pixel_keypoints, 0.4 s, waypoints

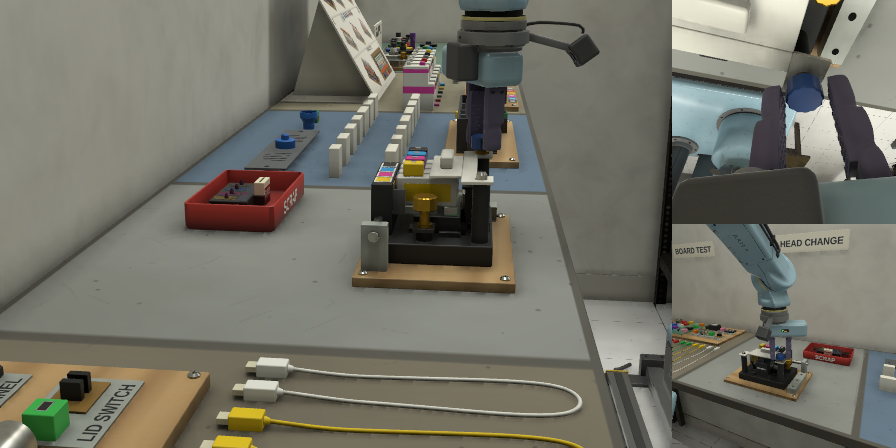R 154 -87 983, 1 96 27, -30 -25 92, 27. Base. Camera 1141, -1 -96 -27

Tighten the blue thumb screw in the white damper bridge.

R661186507679369518635364496 B500500500
